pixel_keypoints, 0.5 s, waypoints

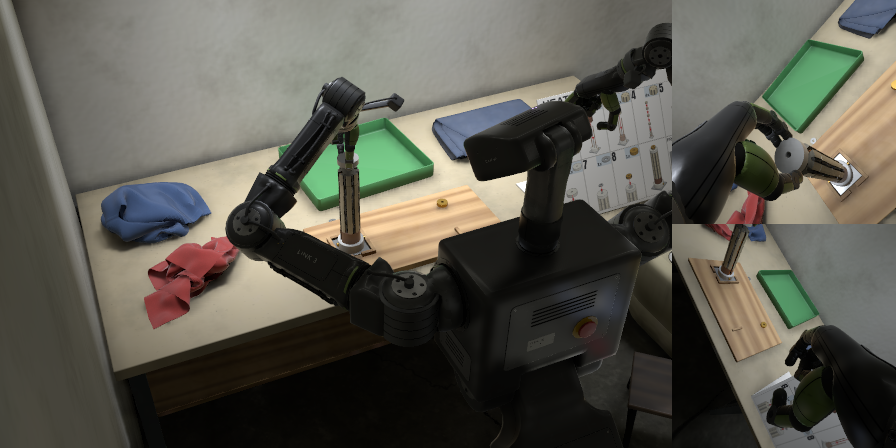R 508 -195 1596, 5 79 62, -83 -32 47, 18, tips 17 23 107, 17 70 108, 7 43 74, -10 40 66, -22 39 59. L 23 -142 1669, 3 79 62, 12 61 -78, 38, tips 16 -19 124, 24 -73 125, 6 -72 125, -10 -42 56, -22 -42 51. Base. Camera 1180, -4 -79 -62

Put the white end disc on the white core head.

R759274500759358500740351500t500499500i500500500m500500500r500500500l500500499 L509337508512418511509401504t502477494i499513497m500511497r500500500l500500500 B500500500
